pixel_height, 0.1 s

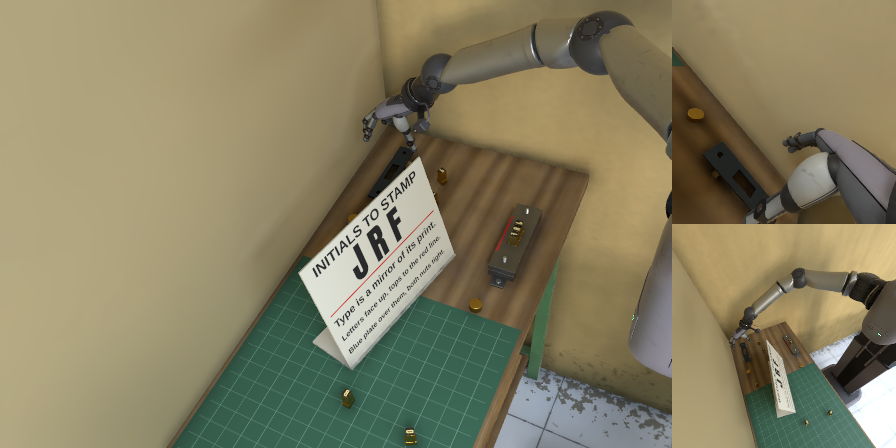R -15 920 1031, -4 100 -1, -89 -3 45, 81, tips 13 -10 103, 20 89 104, 5 90 105, -8 34 55. Base. Camera 1023, -10 74 66, 99 13 0

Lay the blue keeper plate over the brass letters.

R387140102500504495500t500500500i500501500m500500500r500500500 B500500500
